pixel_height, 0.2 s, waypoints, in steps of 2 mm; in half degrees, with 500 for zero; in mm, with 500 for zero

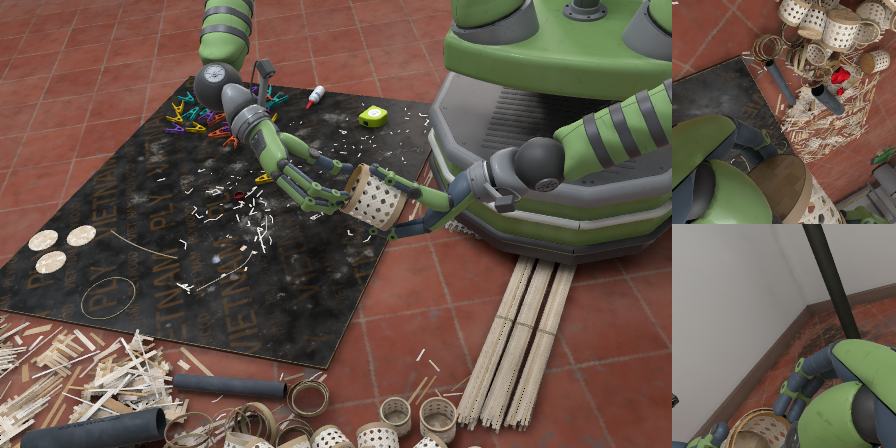R -56 602 721, 84 54 -11, -11 -2 -99, 59, tips 15 4 145, 23 78 144, 6 78 144. L -7 627 714, -95 -27 12, 28 -96 2, 82, tips 15 6 147, 23 -91 144, 6 -91 144. Camera 1101, -7 69 72, 99 11 0

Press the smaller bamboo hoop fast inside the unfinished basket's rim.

R343183248497500482499t500499501i500499500m500500500 L377191240497500481485t501466503i498530495m500518497
